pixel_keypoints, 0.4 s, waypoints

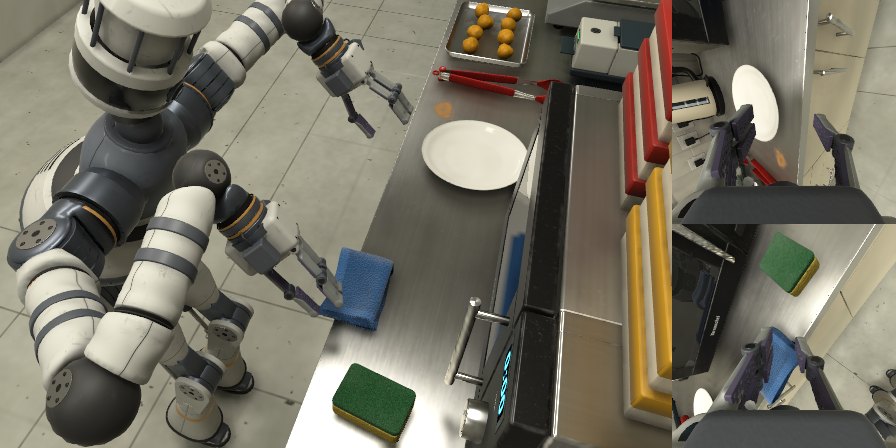R -22 101 761, 61 68 41, -79 54 28, 29. L 91 -189 1011, 64 65 41, -70 27 66, 75. Camera 711, 0 -66 -75

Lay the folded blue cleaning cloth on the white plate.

R426564433514613447471691407 L487327441514417444552389444
